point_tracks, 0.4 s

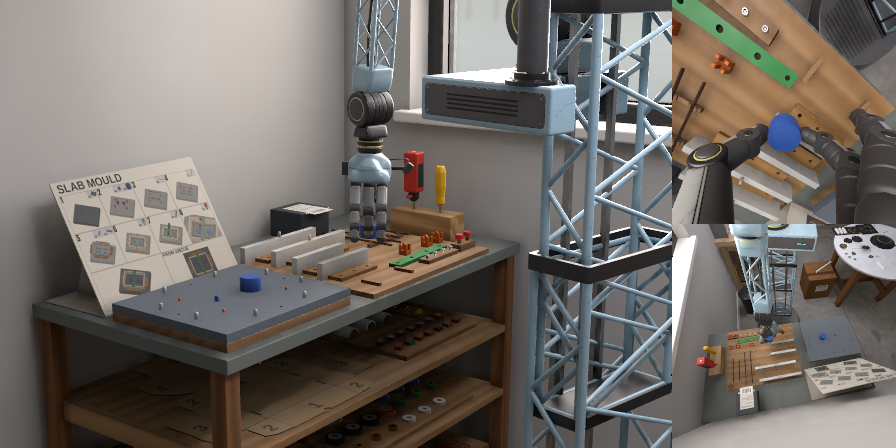R 78 2 2500, 0 97 23, -6 23 -97, 37, tips 0 -31 175, 30 95 176, 0 30 178, -30 95 176. Base. Camera 1543, -1 -97 -23
0: (368.6, 174.0, 2.472)
1: (368.5, 221.2, 2.528)
2: (367.7, 226.8, 2.472)
3: (0.000, -0.031, 0.175)
4: (0.030, 0.095, 0.176)
5: (0.000, 0.030, 0.178)
6: (-0.030, 0.095, 0.176)
base: (0.000, 0.000, 0.000)

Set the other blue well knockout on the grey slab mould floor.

0: (340.0, 179.3, 2.399)
1: (340.5, 228.8, 2.447)
2: (339.1, 233.0, 2.405)
3: (0.000, -0.010, 0.168)
5: (0.000, -0.003, 0.165)
